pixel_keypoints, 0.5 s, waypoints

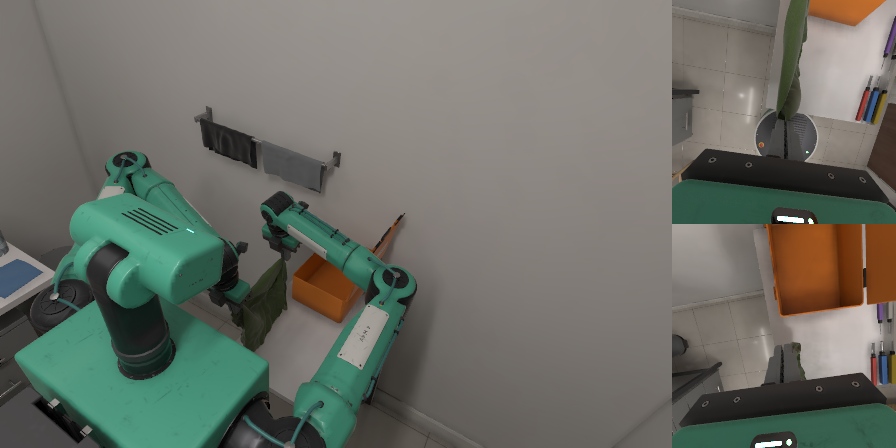R -151 96 1190, 0 66 75, 88 36 -32, 2. L -262 215 1017, -1 67 74, 87 37 -33, 2. Base. Camera 1063, 10 -79 -61

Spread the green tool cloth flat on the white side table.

R453528515451563513460569511 L398607515409646515404643512 B500500500
